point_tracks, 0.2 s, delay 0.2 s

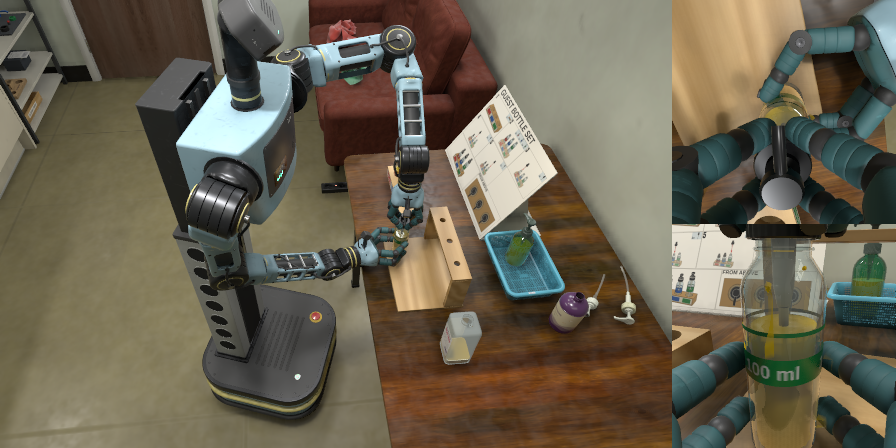R 180 53 1393, 92 -27 30, 40 69 -61, 35, tips 19 -26 130, 19 26 131, -19 26 131, -19 -26 131. L 186 -9 1326, 0 66 75, -99 -11 10, 3, tips 20 8 130, 19 -11 130, -19 -10 130, -19 10 130. Base. Camera 1132, 0 -66 -75
0: (360.0, 253.3, 1.358)
1: (392.9, 234.6, 1.410)
2: (402.1, 248.2, 1.377)
3: (0.019, -0.026, 0.130)
4: (0.019, 0.026, 0.131)
5: (-0.019, 0.026, 0.131)
6: (-0.019, -0.026, 0.131)
10: (407.7, 188.4, 1.236)
11: (398.5, 219.2, 1.327)
12: (406.9, 220.2, 1.325)
13: (0.020, 0.008, 0.130)
14: (0.019, -0.011, 0.130)
15: (-0.019, -0.010, 0.130)
16: (-0.019, 0.010, 0.130)
base: (0.000, 0.000, 0.000)

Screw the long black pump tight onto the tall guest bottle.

0: (360.1, 253.2, 1.358)
1: (394.2, 236.4, 1.406)
2: (400.9, 246.4, 1.382)
3: (0.019, -0.012, 0.127)
4: (0.019, 0.003, 0.124)
5: (-0.019, 0.002, 0.123)
6: (-0.019, -0.003, 0.124)
10: (407.6, 188.3, 1.236)
11: (400.6, 217.3, 1.331)
12: (404.5, 222.1, 1.320)
13: (0.018, -0.004, 0.124)
14: (0.019, 0.008, 0.120)
15: (-0.018, 0.009, 0.120)
16: (-0.019, -0.009, 0.120)
